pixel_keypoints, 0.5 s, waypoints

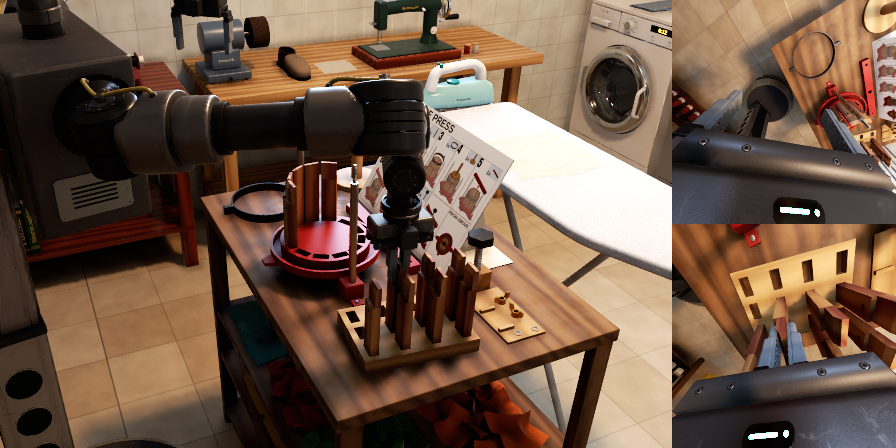R 113 91 1305, -1 87 50, 95 -15 27, 10. L -301 -406 1627, -1 87 50, 96 15 -24, 110. Base. Camera 1681, 1 -87 -50

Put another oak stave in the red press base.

R563439481554529483565527480 L364154501 B500500500
